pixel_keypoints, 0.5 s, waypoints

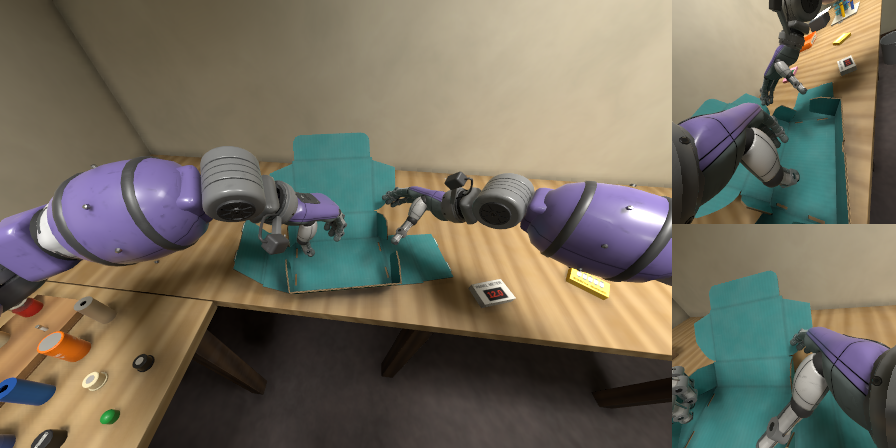R 120 -12 522, -72 51 47, 6 -64 77, 96, tips 15 -31 112, 21 124 112, 4 124 114, -12 125 110. L -25 37 450, 4 65 76, -77 50 -39, 45, tips 15 -16 124, 21 -77 125, 4 -77 125, -12 -77 121. Base. Head 0 46. Camera 475, 0 -69 -72

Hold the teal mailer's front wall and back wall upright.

R597446500553516500547470500t500500500i500500500m500500500r500500500 L479453573470523570497515531t500500500i500500500m500500500r500500500 E500500
